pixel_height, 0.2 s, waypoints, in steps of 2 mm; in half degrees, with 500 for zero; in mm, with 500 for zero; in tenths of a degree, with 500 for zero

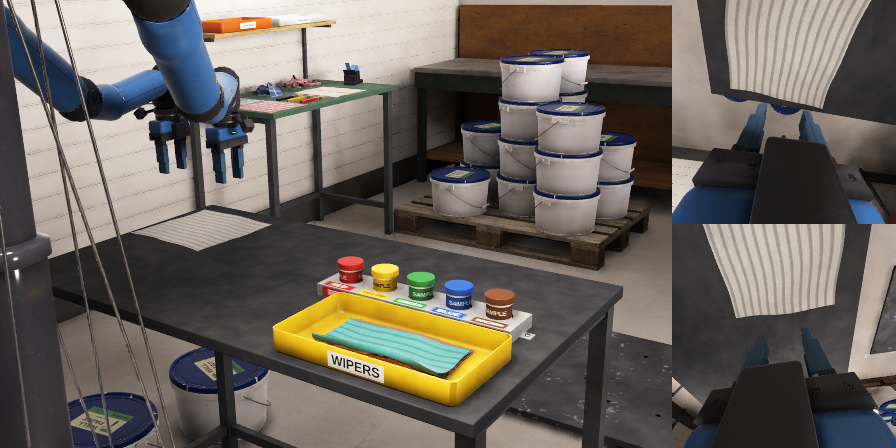R -271 479 1963, 0 100 0, 60 0 80, 48. L -429 480 2081, 1 100 0, -60 0 -80, 48. Base. Camera 1485, -1 30 96, 100 3 0

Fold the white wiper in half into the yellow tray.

R229174503500500500500 L173165503500500500500 B505511503
